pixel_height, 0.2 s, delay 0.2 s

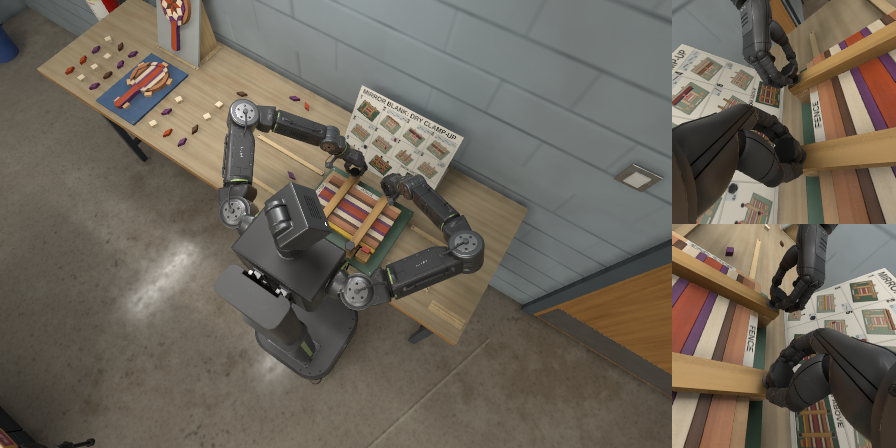R 190 1251 667, 1 100 -1, -47 1 88, 27, tips 13 20 104, 20 59 105, 6 60 105, -8 34 51, -17 33 47. L 65 1251 754, -2 100 1, -99 -2 12, 26, tips 14 -20 104, 21 -59 106, 5 -59 105, -8 -34 52, -17 -33 47. Base. Camera 1355, 0 92 39, 100 0 0

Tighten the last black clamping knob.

R388190106501594501485t501519495i498489498m499490497r500500498l500500497 L354170107499595499486t500489497i498508498m500505498r500500497l500500498 B500500500
